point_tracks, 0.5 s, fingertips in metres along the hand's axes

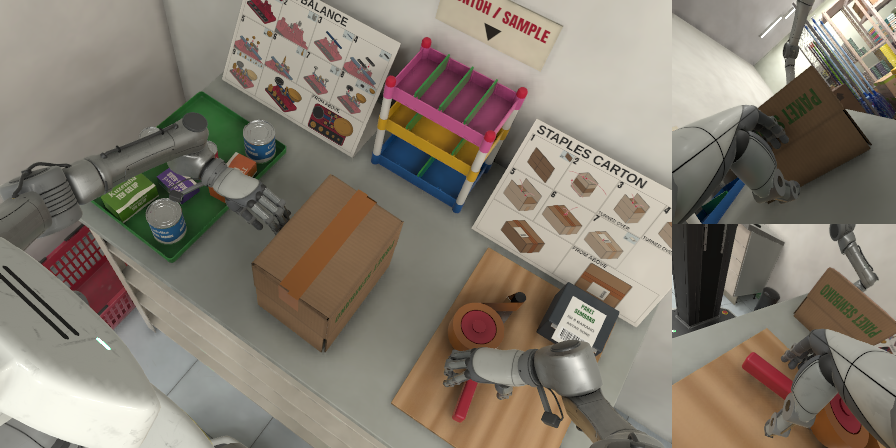R 274 323 1163, -7 53 84, -93 -33 13, 87, tips 10 -3 134, 25 103 138, 6 97 135, -12 104 131. L -148 6 1277, 50 69 53, -70 -3 71, 60, tips 12 -13 134, 25 -88 135, 7 -89 135, -11 -89 131. Base. Camera 2024, 6 -50 -86
0: (491.6, 366.9, 1.062)
1: (499.7, 396.6, 1.157)
2: (447.6, 376.8, 1.170)
3 thumb: (0.010, -0.003, 0.134)
4 index: (0.025, 0.103, 0.138)
5 middle: (0.006, 0.097, 0.135)
6 ring: (-0.012, 0.104, 0.131)
10: (234.0, 186.0, 1.214)
11: (255.6, 225.2, 1.305)
12: (278.3, 226.6, 1.248)
13 thumb: (0.012, -0.013, 0.134)
14 index: (0.025, -0.088, 0.135)
15 middle: (0.007, -0.089, 0.135)
16 ring: (-0.011, -0.089, 0.131)
base: (0.000, 0.000, 0.000)

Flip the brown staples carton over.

0: (508.4, 350.2, 0.980)
1: (509.2, 381.3, 1.076)
2: (465.4, 364.8, 1.087)
3 thumb: (0.012, 0.011, 0.134)
4 index: (0.025, 0.089, 0.136)
5 middle: (0.006, 0.089, 0.135)
6 ring: (-0.012, 0.089, 0.131)
10: (233.9, 186.0, 1.213)
11: (255.4, 225.2, 1.305)
12: (278.3, 226.6, 1.248)
13 thumb: (0.012, -0.013, 0.133)
